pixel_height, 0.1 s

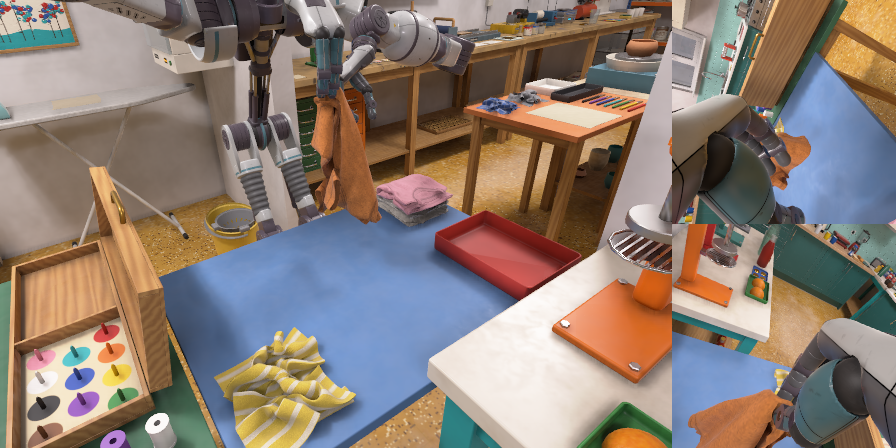R -23 178 802, 1 100 -1, 27 -1 -96, 0, tips 21 51 151, 25 72 154, 5 68 153. L 50 311 1062, 31 83 -46, 79 4 61, 49, tips 21 -23 153, 30 -93 155, 6 -93 155. Base. Camera 585, -2 51 86, 100 5 0

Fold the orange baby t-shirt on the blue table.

R328086408505512502500t506530486i504476490m502491496 L352113283494501496502t500501500i500500500m500499500
